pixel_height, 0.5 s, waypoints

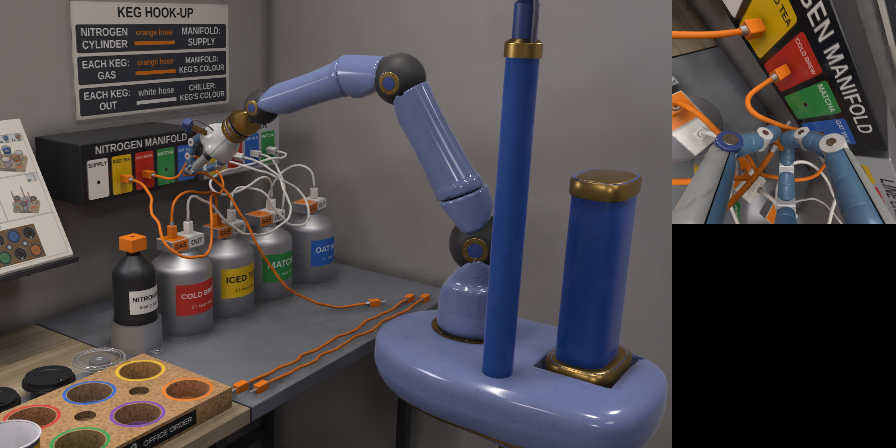R -316 355 1793, -67 61 43, 26 -35 90, 5, tips 0 -13 146, 3 2 140, -12 11 145. Base. Camera 702, 1 26 97, 100 -2 0

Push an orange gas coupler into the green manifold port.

R210157376495493487495t499516491i492495494m518485487 B500500500
